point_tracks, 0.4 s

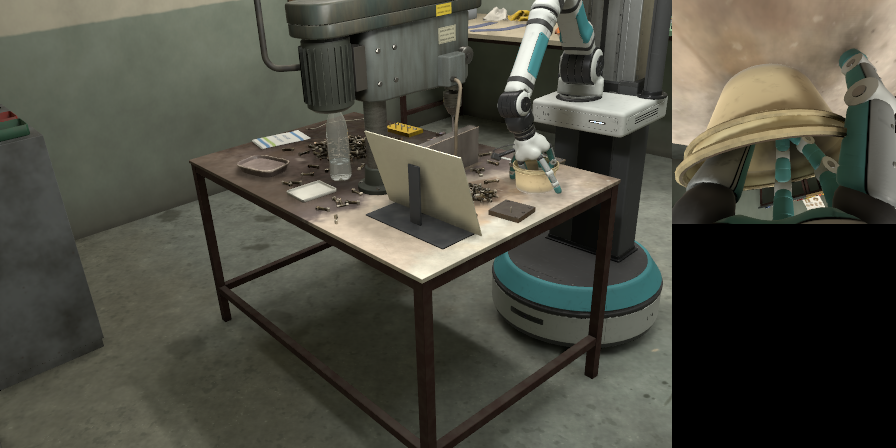R 600 -138 1817, 46 75 48, 77 -61 21, 6, tips 0 -11 146, 92 -29 143, 5 9 146, -8 8 146, -90 -29 144. Base. Camera 728, -9 -90 -42
0: (527.9, 142.5, 1.759)
1: (537.5, 178.4, 1.815)
2: (543.7, 173.2, 1.820)
3: (0.000, -0.011, 0.146)
4: (0.092, -0.029, 0.143)
5: (0.005, 0.009, 0.146)
6: (-0.008, 0.008, 0.146)
7: (-0.090, -0.029, 0.144)
base: (0.000, 0.000, 0.000)

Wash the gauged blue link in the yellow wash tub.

0: (527.1, 144.7, 1.765)
1: (539.6, 179.8, 1.816)
2: (544.9, 175.8, 1.818)
3: (-0.001, 0.002, 0.138)
4: (0.089, -0.028, 0.145)
5: (-0.001, 0.000, 0.140)
6: (0.000, -0.001, 0.139)
7: (-0.089, -0.029, 0.145)
